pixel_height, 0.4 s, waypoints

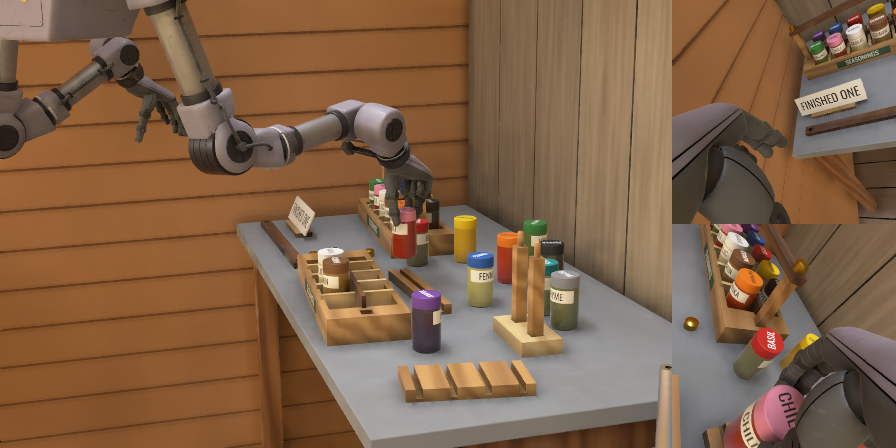R 122 452 1879, 1 100 0, 55 -1 84, 40, tips 15 18 124, 23 73 126, 5 73 125, -12 43 55, -28 40 51. L -403 322 2189, 0 100 0, -72 0 -69, 96, tips 15 12 123, 26 -105 124, 5 -106 125, -16 -106 122, -40 -102 103. Base. Camera 588, -1 24 97, 100 3 0

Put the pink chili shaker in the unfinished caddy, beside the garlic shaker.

R357201176500497501486t502523495i499488498m500489497r500499501l500500500 L161133266500500500500t500500500
